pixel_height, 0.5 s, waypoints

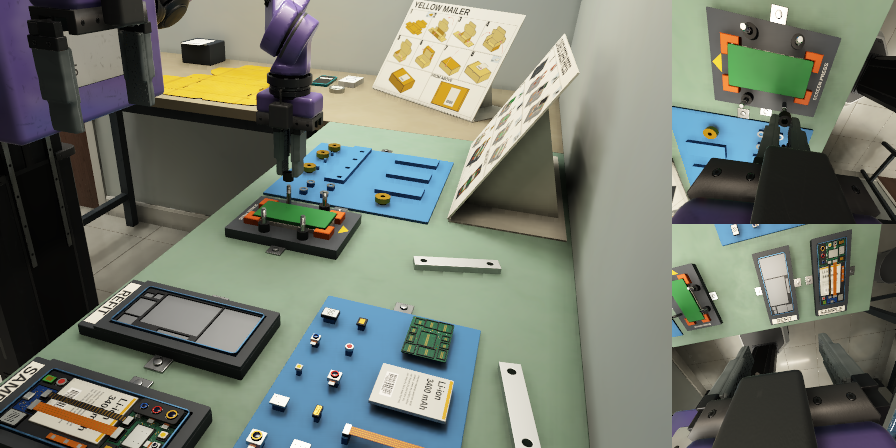R -221 151 533, 0 100 0, -34 0 -94, 94. L -63 333 844, 0 100 0, -95 0 32, 16. Base. Camera 411, 2 46 89, 100 -4 0

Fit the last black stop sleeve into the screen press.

R106104259 L289173066500500500484 B500500500
